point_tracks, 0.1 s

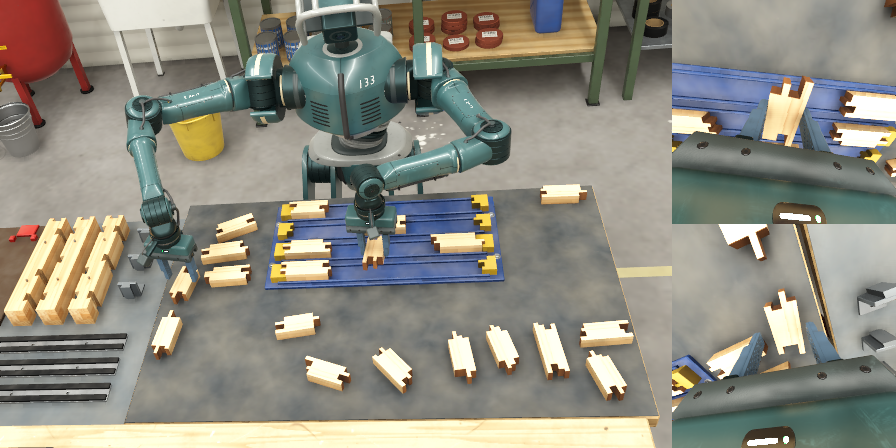R -379 124 1817, 12 73 67, -96 -8 26, 59. L 91 60 1741, 12 73 68, -98 -4 21, 43. Base. Camera 1332, -12 -72 -68
0: (166.8, 238.7, 1.736)
1: (195.0, 275.3, 1.807)
2: (165.5, 272.3, 1.827)
10: (369.5, 210.8, 1.660)
11: (360.6, 247.9, 1.748)
12: (387.2, 249.3, 1.734)
base: (0.000, 0.000, 0.000)

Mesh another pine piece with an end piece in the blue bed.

0: (166.8, 238.6, 1.736)
1: (195.0, 275.3, 1.806)
2: (165.5, 272.2, 1.827)
10: (359.8, 204.1, 1.676)
11: (354.6, 238.4, 1.770)
12: (374.2, 245.2, 1.746)
